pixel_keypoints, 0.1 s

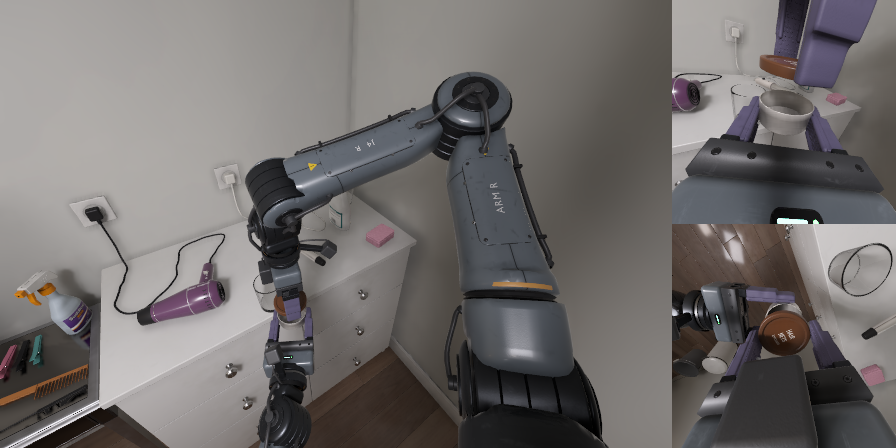R -98 159 580, 0 79 61, -32 -57 75, 70. L -99 210 623, -7 -61 79, 100 -4 5, 62. Head -74 37. Camera 1508, 0 -79 -61

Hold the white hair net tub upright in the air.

R448546512458628518451584505 L452716500472634499440637500 E501500
